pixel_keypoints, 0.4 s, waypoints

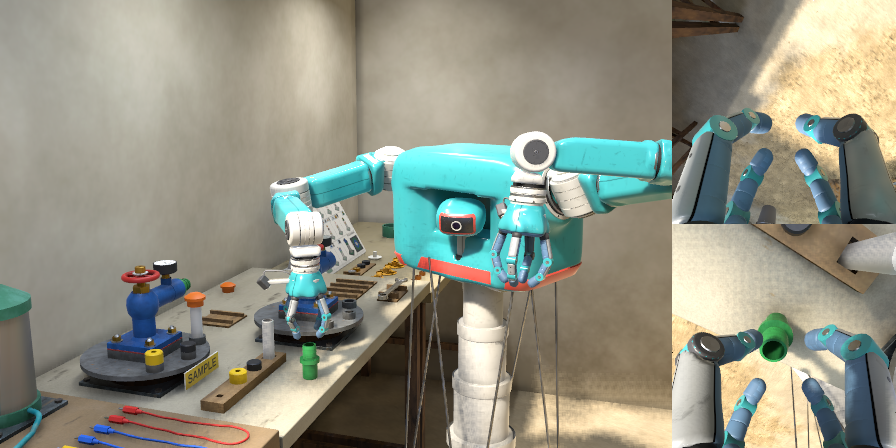R -60 220 1531, 2 98 19, 61 -16 78, 50, tips 0 -32 123, 31 0 123, 0 32 123, -32 0 123. L 311 92 1244, -8 99 10, 52 -4 85, 31, tips 0 22 123, 22 0 123, 0 -23 123, -23 0 123. Base. Camera 605, -2 -98 -19

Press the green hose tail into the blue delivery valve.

R471605500463695501482681498t500500500i500500500m500500500r499500500 L688474500685576502675581498t500500500i500500499m500500500r500500500 B500500500
